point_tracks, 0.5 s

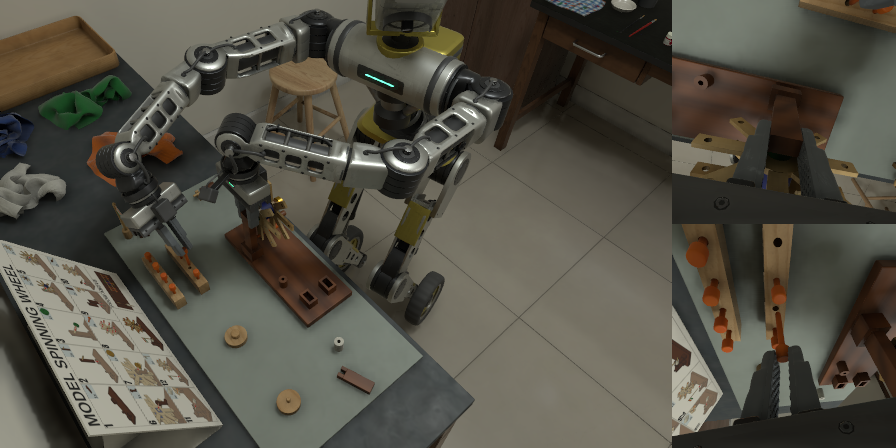R -308 46 1028, 40 77 49, 56 -63 53, 10. L -177 -15 1035, -3 65 76, -65 -59 48, 25. Base. Camera 938, 2 -64 -77
0: (146.5, 198.2, 0.969)
1: (175.8, 250.8, 1.020)
2: (186.7, 241.0, 1.036)
10: (240.9, 172.5, 0.944)
11: (241.1, 209.2, 1.046)
12: (253.8, 222.1, 1.025)
base: (0.000, 0.000, 0.000)

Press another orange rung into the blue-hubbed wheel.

0: (148.3, 146.9, 0.970)
1: (175.7, 202.0, 1.024)
2: (182.7, 196.3, 1.036)
10: (241.1, 173.4, 0.947)
11: (244.7, 213.5, 1.043)
12: (250.4, 219.2, 1.033)
